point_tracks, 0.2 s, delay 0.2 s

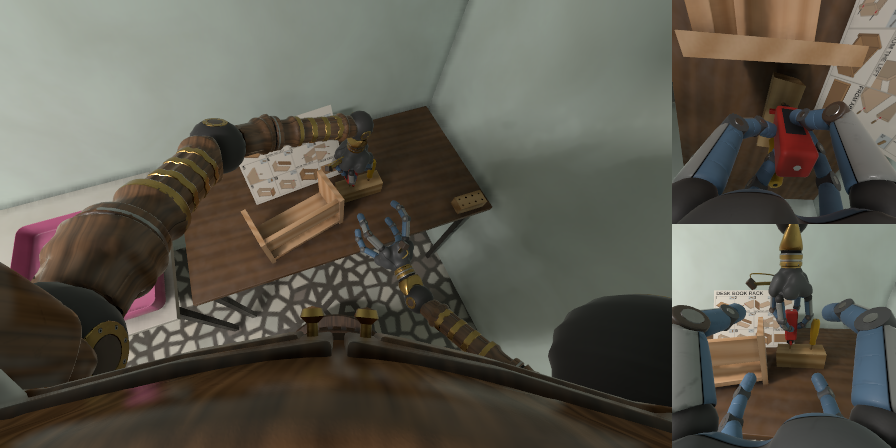R 133 -13 939, -39 -83 40, 65 5 76, 144, tips 0 -82 179, 81 0 179, 0 82 179, -81 0 179. L 57 -194 1088, -4 33 94, -99 -15 1, 30, tips 0 25 176, 12 -15 171, -26 -25 176, -35 14 180. Base. Camera 1076, 0 -42 -91
0: (392.1, 250.4, 0.892)
1: (360.7, 217.4, 0.877)
2: (387.6, 220.6, 1.002)
3: (0.000, -0.082, 0.179)
4: (0.081, 0.000, 0.179)
5: (0.000, 0.082, 0.179)
6: (-0.081, 0.000, 0.179)
10: (353.0, 155.5, 0.975)
11: (343.4, 171.8, 1.089)
12: (356.2, 173.7, 1.088)
13: (0.000, 0.025, 0.176)
14: (0.012, -0.015, 0.171)
15: (-0.026, -0.025, 0.176)
16: (-0.035, 0.014, 0.180)
base: (0.000, 0.000, 0.000)

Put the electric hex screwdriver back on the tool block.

3: (0.000, -0.081, 0.179)
10: (353.0, 155.4, 0.974)
11: (342.6, 171.5, 1.087)
12: (357.0, 173.7, 1.087)
13: (0.000, 0.028, 0.176)
14: (0.015, -0.015, 0.171)
15: (-0.025, -0.027, 0.175)
16: (-0.037, 0.014, 0.179)
